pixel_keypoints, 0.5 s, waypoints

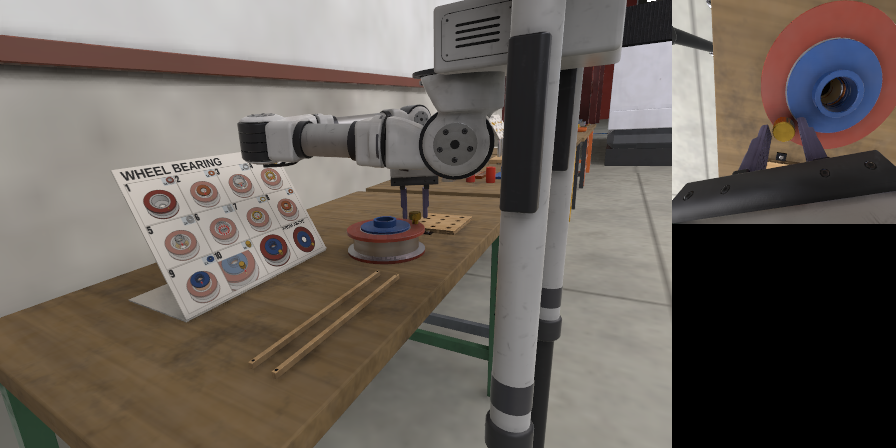R 195 -27 973, 7 96 25, -98 2 20, 37. Base. Camera 324, -7 -96 -25

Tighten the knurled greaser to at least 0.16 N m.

R576410500583479526571486474 B500500500
